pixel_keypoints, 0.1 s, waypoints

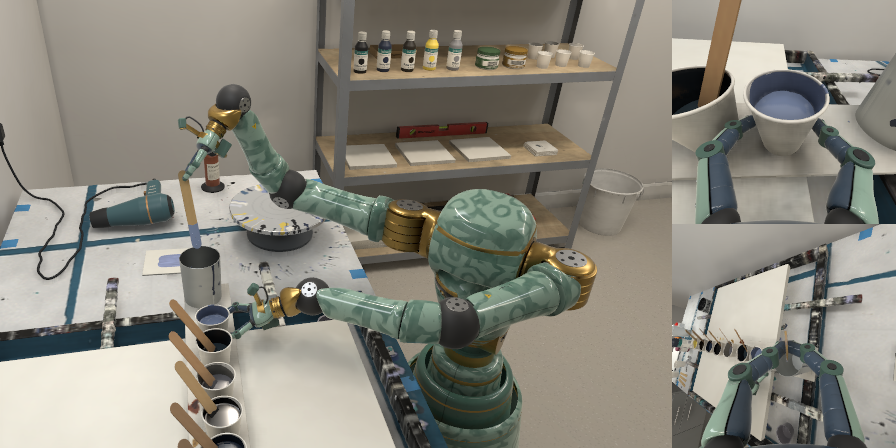R -281 -89 1142, -48 85 -20, -41 -1 91, 0, tips 0 -2 96, 0 6 97. L -206 181 1087, -95 30 0, -17 -52 84, 43, tips 0 27 96, 0 -26 96. Camera 850, 5 -85 -52

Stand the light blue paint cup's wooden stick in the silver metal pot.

R383350500351427500349428500t500510494i500484491 L448619500384637495385663506t500498501i500504500
